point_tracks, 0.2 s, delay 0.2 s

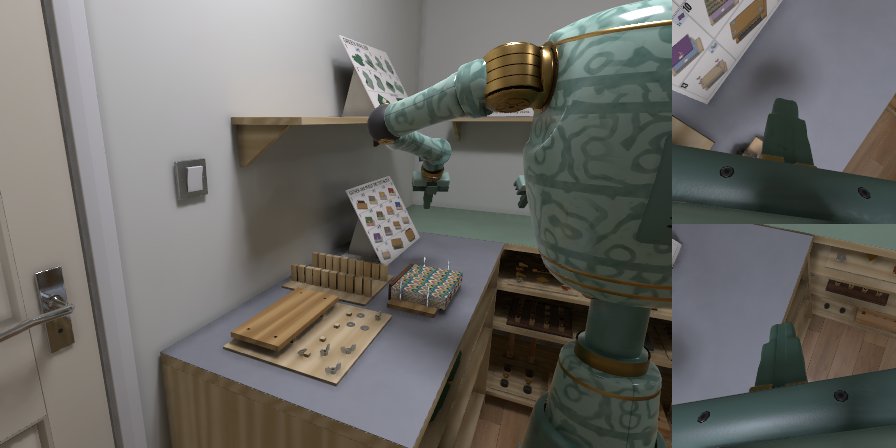R 637 -68 1387, -5 58 81, 100 2 4, 0. L 304 -65 1354, 3 73 69, 100 2 -7, 0. Base. Camera 507, 0 -97 -25
0: (537.0, 179.5, 1.290)
1: (518.4, 202.9, 1.387)
2: (524.1, 203.1, 1.387)
10: (430.5, 174.4, 1.272)
11: (428.9, 203.5, 1.354)
12: (422.8, 203.4, 1.355)
base: (0.000, 0.000, 0.000)

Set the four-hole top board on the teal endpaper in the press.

0: (537.0, 179.5, 1.289)
1: (518.4, 202.9, 1.386)
2: (524.1, 203.0, 1.387)
10: (430.5, 174.6, 1.271)
11: (428.9, 203.7, 1.353)
12: (422.8, 203.5, 1.354)
base: (-0.001, -0.001, 0.074)
